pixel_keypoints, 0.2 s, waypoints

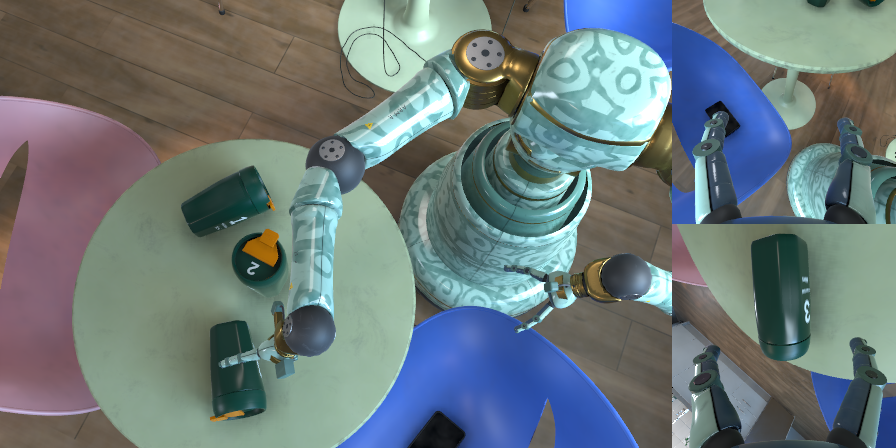R -115 206 960, -47 40 79, 87 4 50, 83, tips 0 -56 93, 0 56 93. L 287 119 1026, -78 25 57, -9 -95 29, 83, tips 0 50 96, 0 -49 97. Camera 1787, -1 -31 -95

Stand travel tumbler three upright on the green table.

R448680523t500500500 L751586499671562500682657499
